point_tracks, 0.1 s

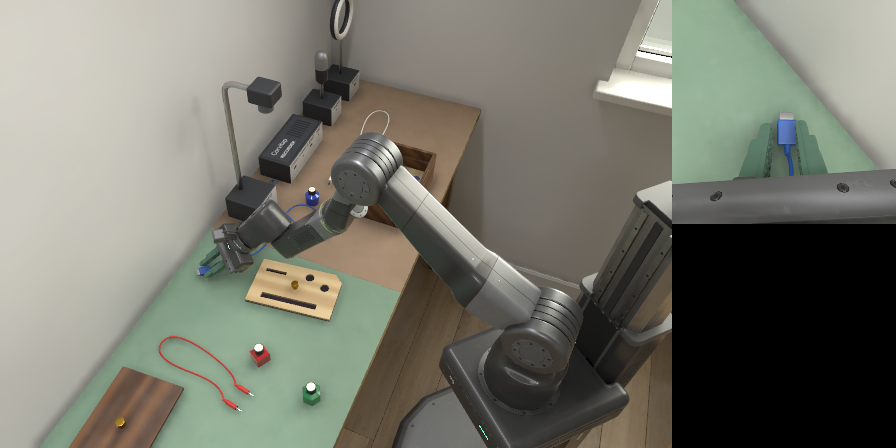R -312 106 1405, -72 51 47, -43 -86 28, 21. Base. Camera 1133, 0 -68 -74
0: (238.4, 242.1, 1.349)
1: (210.2, 274.0, 1.400)
2: (203.9, 259.3, 1.411)
base: (0.000, 0.000, 0.000)

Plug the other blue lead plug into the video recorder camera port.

0: (237.0, 241.7, 1.349)
1: (208.7, 272.5, 1.403)
2: (203.1, 257.6, 1.414)
